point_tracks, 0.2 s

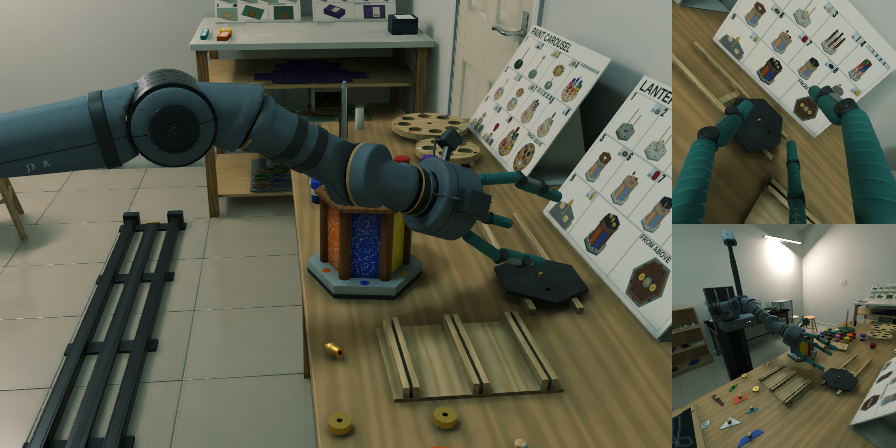R 281 4 965, 85 22 48, 44 -79 -43, 94. Base. Camera 1360, 0 -90 -43
0: (467.5, 206.6, 0.908)
1: (508.7, 256.0, 0.990)
2: (553.8, 193.5, 0.940)
base: (0.000, 0.000, 0.000)

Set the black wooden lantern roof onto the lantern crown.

0: (479.9, 229.2, 0.919)
1: (524.9, 274.8, 0.996)
2: (567.1, 212.6, 0.945)
